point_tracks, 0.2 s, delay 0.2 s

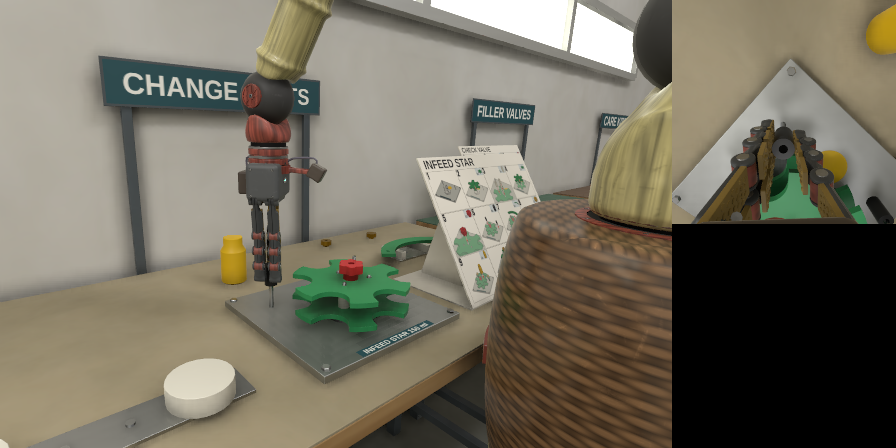R -112 74 690, -2 97 23, 9 -23 97, 19. Base. Camera 1140, 2 -97 -23
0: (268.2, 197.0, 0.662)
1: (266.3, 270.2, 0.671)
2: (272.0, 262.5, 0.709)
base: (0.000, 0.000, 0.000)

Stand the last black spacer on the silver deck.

0: (269.1, 201.9, 0.663)
1: (267.7, 274.0, 0.676)
2: (272.2, 267.7, 0.706)
